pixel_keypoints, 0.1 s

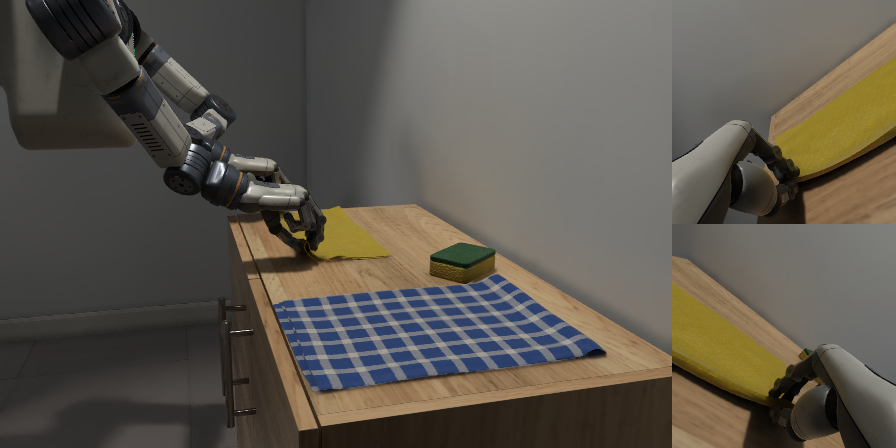R -48 32 989, 42 85 32, 88 -47 10, 3, tips 15 37 124, 25 54 126, 7 56 125, -10 41 59, -22 41 53. L -118 -32 1237, 40 86 33, -88 46 -13, 2, tips 15 -37 124, 25 -52 126, 6 -57 125, -10 -42 59, -22 -41 53. Camera 309, 0 -97 -25

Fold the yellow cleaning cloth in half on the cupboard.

R435429499452540498486513502t500481500i500521499m499520500r500500503l501498506 L415394500427484497455463502t500520500i499476500m500483501r500502507l501502506
